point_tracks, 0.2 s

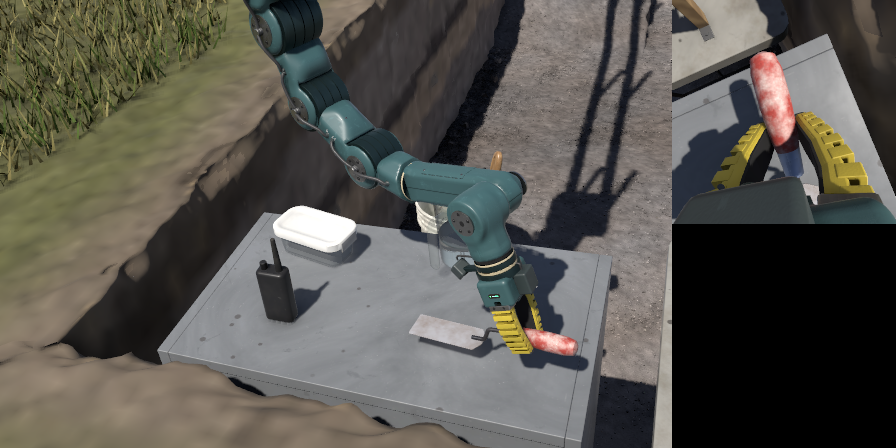R 302 185 1186, 40 87 29, -52 48 -71, 22. Base. Camera 938, -13 -81 -57
0: (501.2, 275.9, 1.151)
1: (531.5, 332.9, 1.200)
2: (522.2, 348.7, 1.171)
base: (0.000, 0.000, 0.000)

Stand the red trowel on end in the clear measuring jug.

0: (490.0, 250.3, 1.169)
1: (527.5, 311.1, 1.198)
2: (519.2, 321.9, 1.174)
